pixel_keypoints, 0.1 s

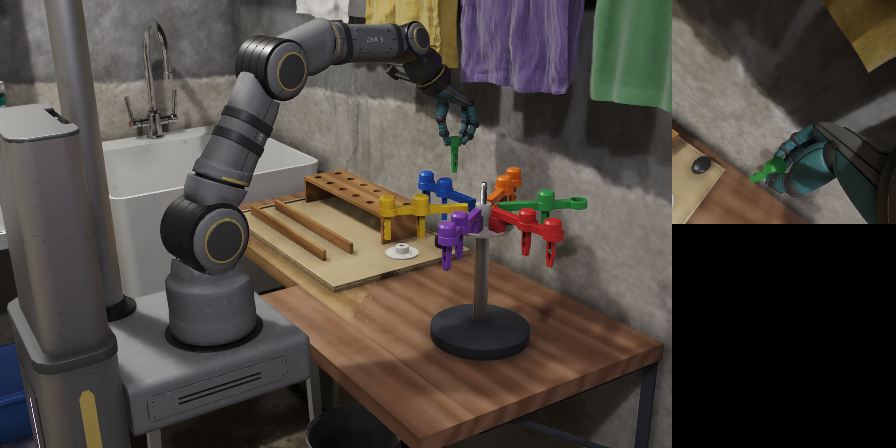R 224 -161 1509, 4 94 35, 92 -17 35, 17, tips 12 24 105, 18 54 106, 4 53 105. Base. Camera 632, -3 -94 -34

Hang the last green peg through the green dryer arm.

R638258458631359461642356457t503520493i499485495m500495498
